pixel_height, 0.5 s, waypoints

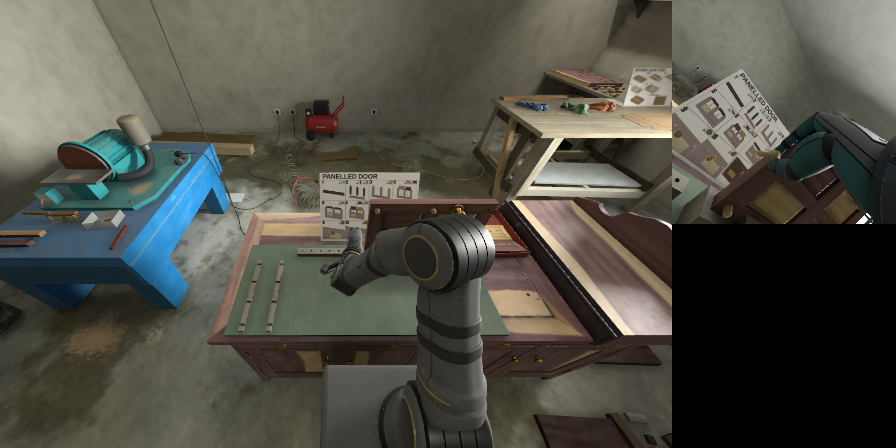R 71 578 508, 24 75 61, 11 -65 75, 4, tips 13 27 104, 13 50 105, 6 37 54. Base. Head 0 45. Camera 806, 0 71 71, 100 0 0

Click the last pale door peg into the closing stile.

R417236251528543542496t501507498i501493498m500500499 B500500500
